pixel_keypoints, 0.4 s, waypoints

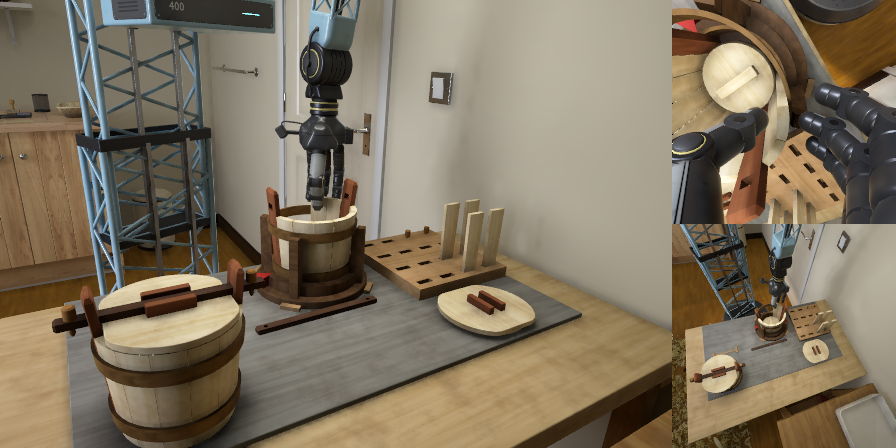R -35 -61 1038, -5 96 29, 14 -28 95, 29, tips 0 -28 176, 30 37 178, 0 25 178, -30 36 178. Base. Camera 471, 3 -94 -34

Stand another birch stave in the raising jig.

R486366496482452493486443499t500500500i500500501m500501500r500501500 B500500500
